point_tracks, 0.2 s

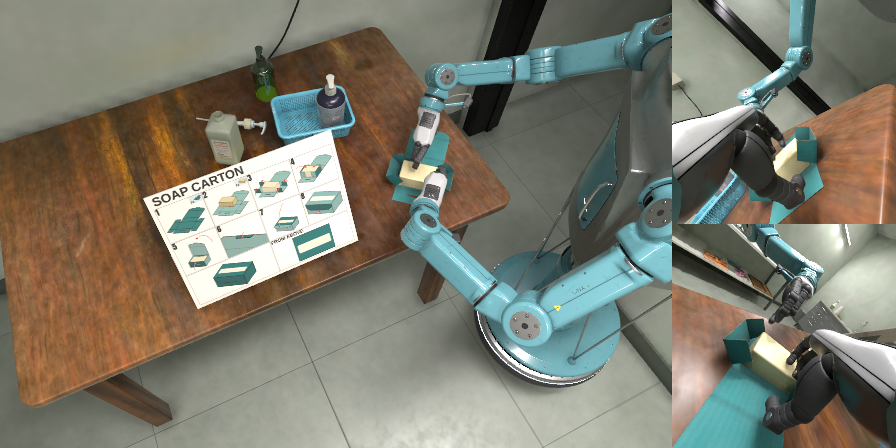R 226 -172 1324, -8 67 74, -40 66 -64, 37, tips 15 11 113, 15 82 113, 6 44 74. L 248 -86 1248, 12 -2 99, -26 97 5, 41, tips 15 -9 117, 15 -85 118, 6 -44 74. Base. Camera 1083, -1 -52 -86
0: (428.5, 123.1, 1.235)
1: (421.7, 153.3, 1.342)
2: (415.6, 165.6, 1.306)
3: (0.015, 0.011, 0.113)
4: (0.015, 0.082, 0.113)
5: (0.006, 0.044, 0.074)
10: (436.3, 186.7, 1.129)
11: (429.2, 200.7, 1.249)
12: (435.5, 177.7, 1.246)
13: (0.015, -0.009, 0.117)
14: (0.015, -0.085, 0.118)
15: (0.006, -0.044, 0.074)
base: (0.000, 0.000, 0.000)

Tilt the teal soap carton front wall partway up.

0: (427.4, 126.8, 1.243)
1: (421.5, 155.5, 1.352)
2: (415.3, 168.3, 1.317)
4: (0.015, 0.084, 0.116)
10: (427.4, 194.6, 1.152)
11: (423.7, 204.7, 1.273)
12: (428.8, 181.7, 1.266)
